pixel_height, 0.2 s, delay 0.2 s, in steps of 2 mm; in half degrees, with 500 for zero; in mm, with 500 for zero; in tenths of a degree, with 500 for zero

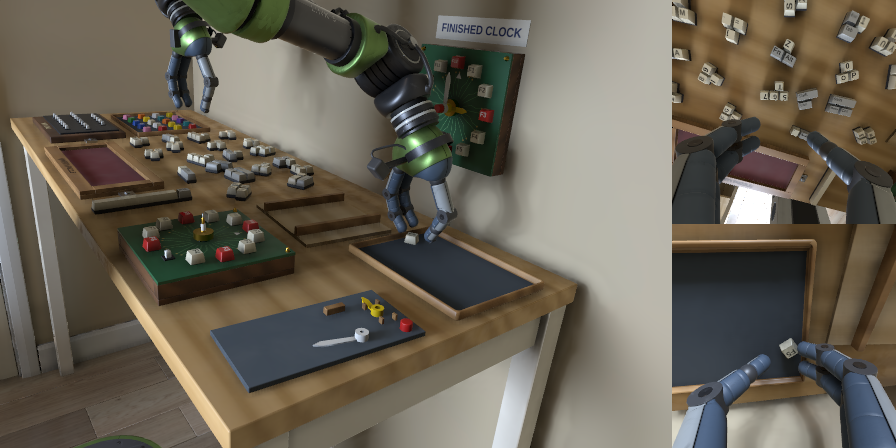R 138 277 712, 11 98 17, -61 -7 79, 29, tips 0 -23 145, 12 23 147, -12 23 147. L -268 174 1046, 1 100 0, 77 -1 -64, 50, tips 0 34 145, 12 -34 146, -12 -33 147. Base. Camera 1129, 2 37 93, 100 -6 0

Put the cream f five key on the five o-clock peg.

R434230425500500500499t500500500i500500500m500500500 L193101477500500500499t500500500m500500500 B500500500
